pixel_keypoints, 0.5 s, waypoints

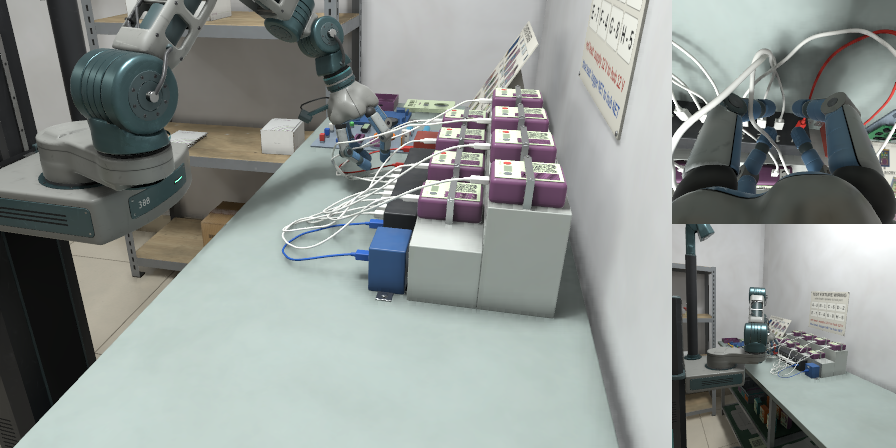R 80 -143 1222, 42 83 37, 68 -56 47, 36, tips 0 -28 157, 28 0 157, 0 27 158, -28 0 158. Base. Camera 1276, -1 -90 -44

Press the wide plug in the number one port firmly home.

R514308484529398487545375495t500500500i500500500m500500500r500500500 B500500500
